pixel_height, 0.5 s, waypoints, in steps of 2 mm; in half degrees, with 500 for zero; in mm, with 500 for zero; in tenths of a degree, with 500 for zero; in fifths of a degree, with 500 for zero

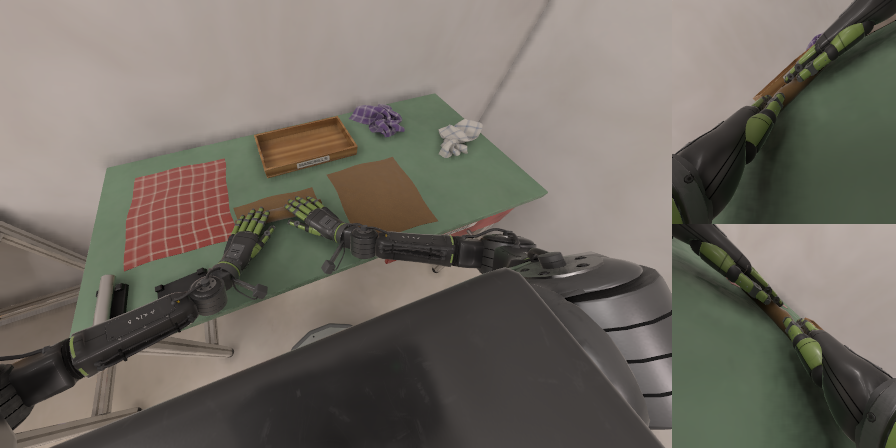R -82 611 360, -36 88 31, -67 -48 56, 30, tips 55 104 75, 27 146 94, 5 152 103, -18 145 98, -40 123 85. L -226 610 304, 8 88 47, -15 47 -87, 31, tips 55 -104 74, 27 -146 94, 4 -154 101, -18 -145 98, -40 -123 85. Base. Head -20 58. Camera 1428, 0 85 53, 100 0 0

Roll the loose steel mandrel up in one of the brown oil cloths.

R309228407498501498498t500500500i500493508m500501499r500500500l500501500 L260243408498499500496t500500500i499505504m499503502r500500500l500500501 B500500500 E500500
